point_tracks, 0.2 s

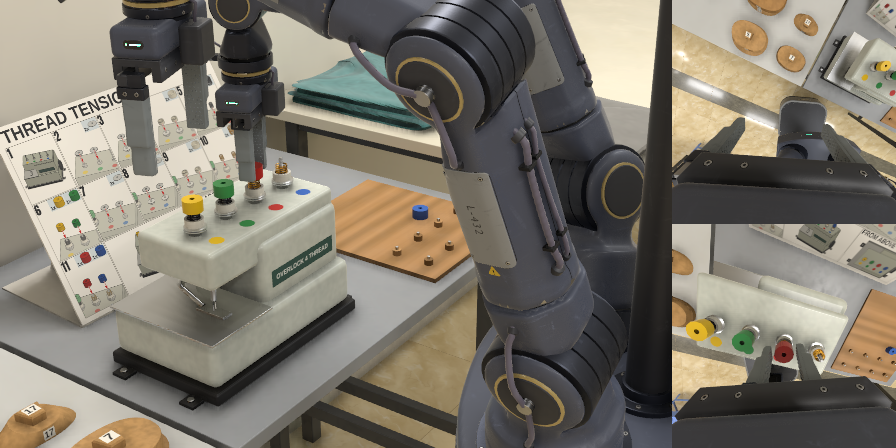R -109 -77 1472, 3 90 43, 27 -43 86, 34. L -154 -81 1051, 3 90 43, 28 -43 86, 110. Base. Camera 808, -3 -90 -43
0: (245.7, 77.3, 1.420)
1: (244.8, 172.6, 1.449)
2: (258.5, 157.0, 1.495)
10: (158.1, 11.1, 0.999)
11: (198.0, 113.1, 1.107)
12: (141.4, 163.0, 0.995)
base: (0.000, 0.000, 0.000)

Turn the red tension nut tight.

0: (245.5, 77.0, 1.420)
1: (254.7, 172.1, 1.448)
2: (248.7, 156.9, 1.496)
10: (158.3, 10.9, 0.999)
11: (198.1, 113.0, 1.107)
12: (141.4, 162.8, 0.995)
